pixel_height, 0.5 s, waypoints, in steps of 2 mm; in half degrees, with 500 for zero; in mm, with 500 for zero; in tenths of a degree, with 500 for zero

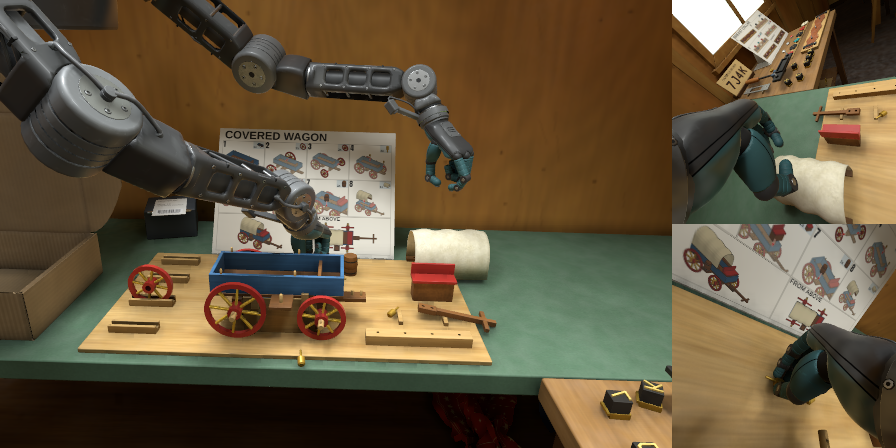R -43 460 889, 5 100 -3, 36 1 93, 5, tips 15 37 124, 24 57 126, 7 57 125, -10 42 56. L 230 294 943, 0 100 -2, -63 1 78, 11, tips 17 -29 106, 18 -65 107, 6 -43 74, -10 -40 66. Base. Camera 1308, 1 37 93, 100 -3 0

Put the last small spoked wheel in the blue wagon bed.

R302267425500539501495t501511497i499494498m500495498r500500500 L444189507501500500499t499500500i499500500m500500501r500500500 B500500500
